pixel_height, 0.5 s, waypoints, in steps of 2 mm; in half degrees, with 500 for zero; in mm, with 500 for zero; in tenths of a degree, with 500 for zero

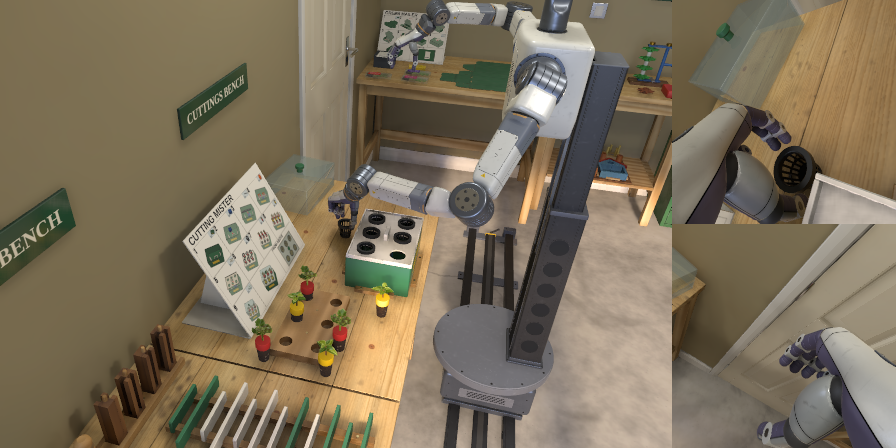R 264 590 2015, 0 100 0, -97 0 26, 65, tips 15 7 125, 21 87 125, 4 87 125, -12 88 122, -27 88 109. L 53 912 1438, 0 100 0, 50 0 -87, 57, tips 15 -11 124, 24 -83 125, 7 -83 125, -10 -40 66, -21 -39 60. Base. Camera 1771, 1 54 84, 100 -2 0

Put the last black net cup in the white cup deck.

R402065590t500500500i500500500m500500500r500500500l500502500 L345221426500500500494t500495500i500503500m500503500r500500500l501500499 B500500500
